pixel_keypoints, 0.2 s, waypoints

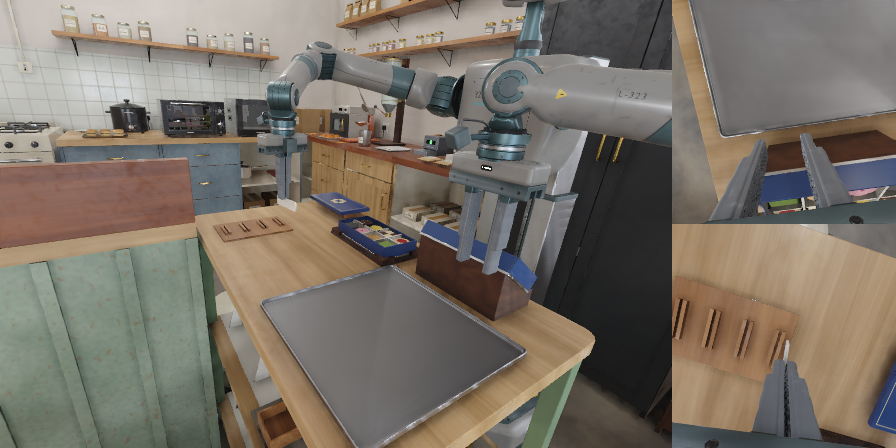R -149 -84 923, -5 93 35, 76 -20 62, 2. L 230 58 534, -4 94 35, -52 -32 79, 39. Base. Camera 345, 5 -93 -35

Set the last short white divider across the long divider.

R466393480464458482467457479 L654445500624540500655562500 B500500500
